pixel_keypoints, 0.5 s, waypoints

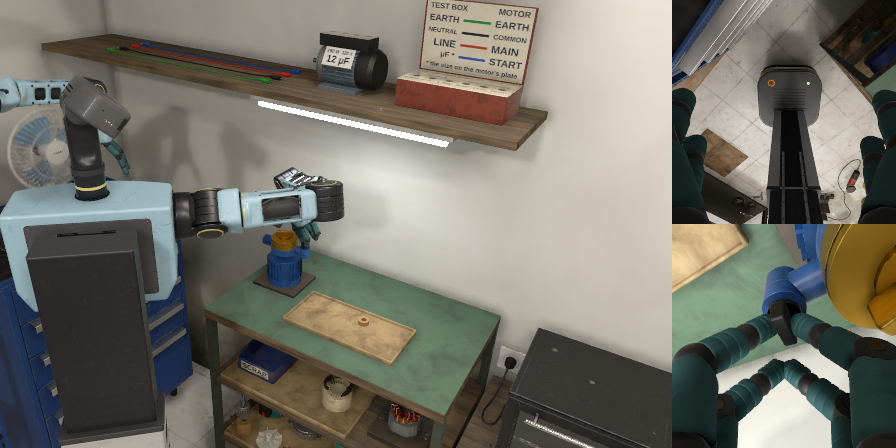R -83 48 1770, 25 77 59, -51 -41 75, 6, tips 18 -11 130, 19 11 131, -19 5 130, -19 -5 130. L -658 -154 1588, -4 89 46, 97 -7 23, 112, tips 19 66 131, 19 -66 131, -19 -66 131, -19 66 131. Base. Camera 1038, 4 -89 -46

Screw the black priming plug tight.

R463469516470526493473524488t500514493i500480490m500482489r500518489 L260355500 B500500500
